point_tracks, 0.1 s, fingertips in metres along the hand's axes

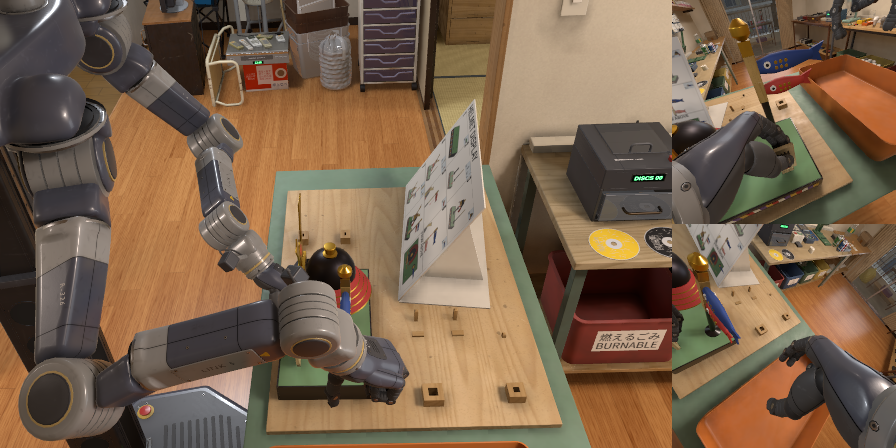R 32 235 865, -16 76 63, 90 -15 41, 60, tips 15 9 124, 24 84 126, 7 84 125, -10 40 66, -22 39 59. L -73 204 1103, 6 98 20, -100 4 7, 2, tips 15 -39 125, 23 -56 125, 6 -56 126, -10 -43 56, -22 -42 51. Base. Camera 975, -3 -78 -63
0: (375.3, 335.7, 0.789)
1: (332.1, 398.2, 0.849)
2: (382.4, 383.2, 0.882)
3 thumb: (0.015, 0.009, 0.124)
4 index: (0.024, 0.084, 0.126)
5 middle: (0.007, 0.084, 0.125)
6 ring: (-0.010, 0.040, 0.066)
7 little: (-0.022, 0.039, 0.059)
10: (289.5, 272.6, 1.079)
11: (288.3, 337.4, 1.104)
12: (300.3, 337.0, 1.102)
13 thumb: (0.015, -0.039, 0.125)
14 index: (0.023, -0.056, 0.125)
15 middle: (0.006, -0.056, 0.126)
16 ring: (-0.010, -0.043, 0.056)
17 little: (-0.022, -0.042, 0.051)
base: (0.000, 0.000, 0.000)

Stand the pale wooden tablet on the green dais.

0: (375.5, 335.8, 0.789)
1: (332.2, 398.3, 0.849)
2: (382.6, 383.3, 0.882)
7 little: (-0.021, 0.039, 0.058)
10: (290.4, 274.6, 1.082)
11: (289.3, 339.0, 1.107)
12: (300.3, 338.8, 1.106)
13 thumb: (0.017, -0.052, 0.121)
14 index: (0.022, -0.050, 0.123)
15 middle: (0.006, -0.049, 0.123)
16 ring: (-0.010, -0.042, 0.056)
17 little: (-0.021, -0.042, 0.051)
